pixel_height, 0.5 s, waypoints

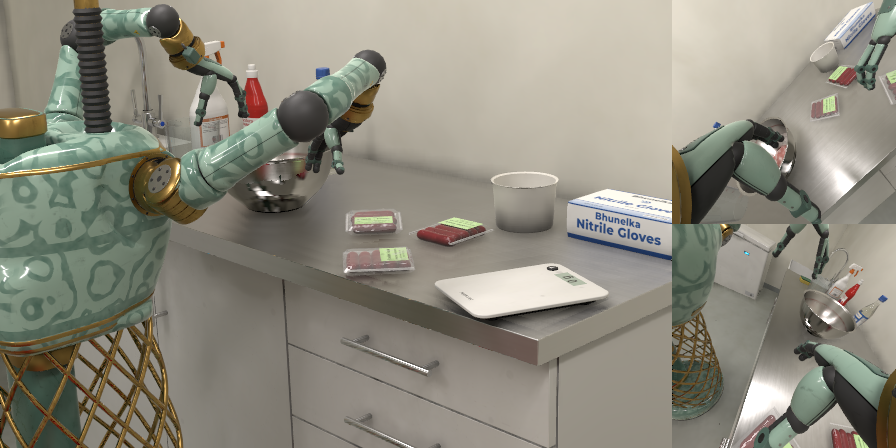R -38 431 1791, -18 95 -24, -35 17 92, 81, tips 13 -31 89, 18 110 89, 3 110 91. L -218 355 1957, 0 100 0, -75 0 -66, 81, tips 13 10 103, 18 -89 104, 3 -89 105. Camera 588, -1 28 96, 100 4 0

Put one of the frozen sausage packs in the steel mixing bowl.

R372154192527540475500t500500500i500500500m500500501 L220115233500500500500
